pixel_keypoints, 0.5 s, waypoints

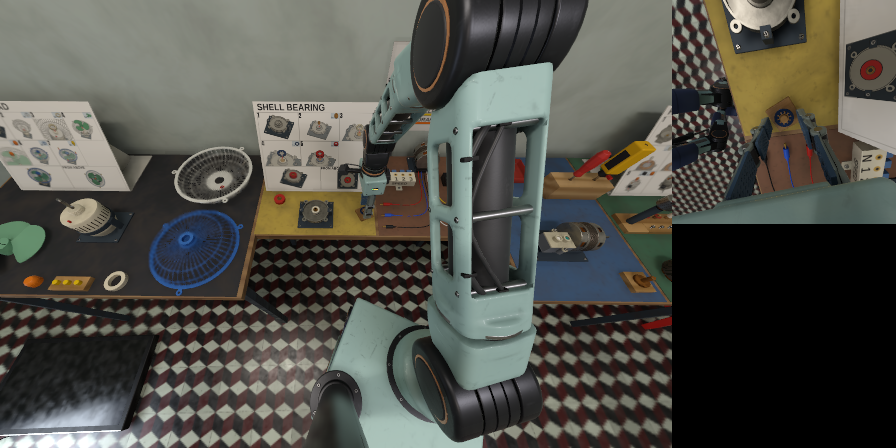R 103 -59 771, 1 51 86, -11 -85 51, 46. Camera 681, 0 -51 -86

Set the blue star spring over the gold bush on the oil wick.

R533441508529483513527467501
